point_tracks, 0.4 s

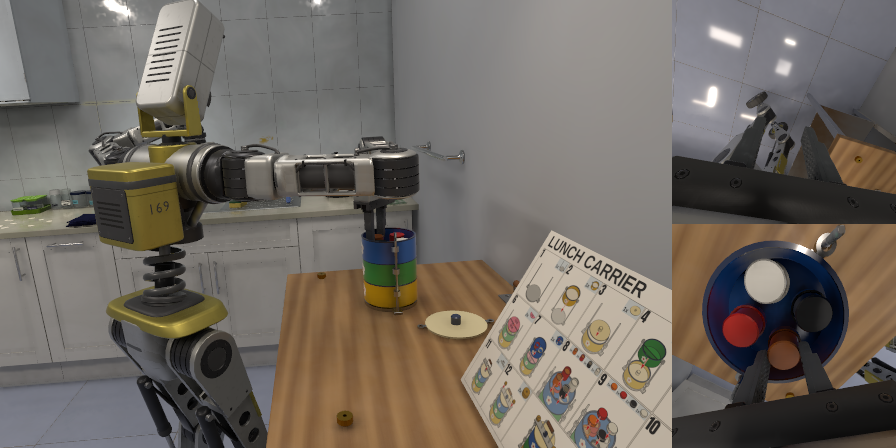R 99 25 1183, 5 97 24, -63 22 -74, 35. L -417 -126 1469, 6 97 24, 99 -10 14, 43. Base. Camera 481, -6 -97 -24
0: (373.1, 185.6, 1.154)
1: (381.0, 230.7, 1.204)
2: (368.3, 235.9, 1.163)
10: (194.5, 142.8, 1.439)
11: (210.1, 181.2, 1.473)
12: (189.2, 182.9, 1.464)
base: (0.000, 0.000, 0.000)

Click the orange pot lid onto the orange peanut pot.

0: (373.1, 186.0, 1.154)
1: (382.8, 230.4, 1.209)
2: (366.4, 237.1, 1.158)
10: (194.6, 142.8, 1.439)
11: (210.2, 181.2, 1.473)
12: (189.3, 183.0, 1.464)
